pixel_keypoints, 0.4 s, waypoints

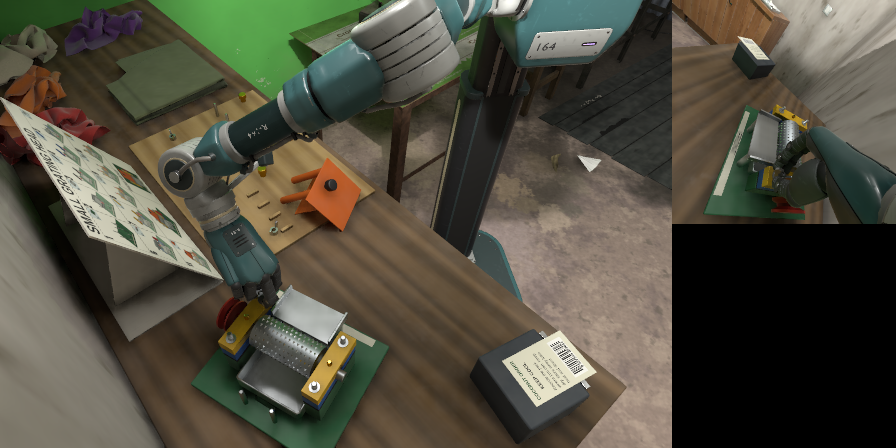R -116 104 740, -1 68 73, 66 55 -51, 7, tips 15 34 124, 23 53 125, 6 58 125, -10 43 56, -22 42 51. Base. Camera 1556, -2 -64 -77

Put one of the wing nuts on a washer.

R417524503422592500429604505t501509497i499498499m499494498r500500500l500500500 B500500500
